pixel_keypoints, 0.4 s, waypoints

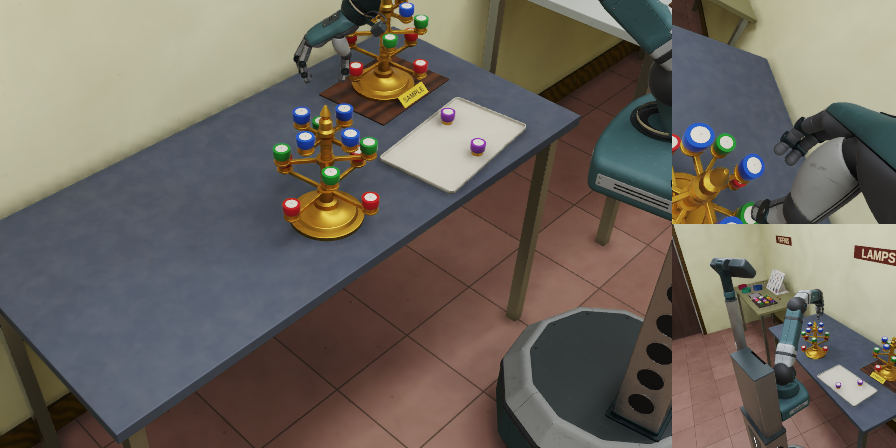R -23 -297 1707, -1 75 66, -100 -5 5, 51, tips 15 14 124, 24 80 125, 6 79 125. Base. Camera 1240, 0 -75 -66

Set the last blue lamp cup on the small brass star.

R513164480532249481494247481t500500500i500501500m500501500 B500500500
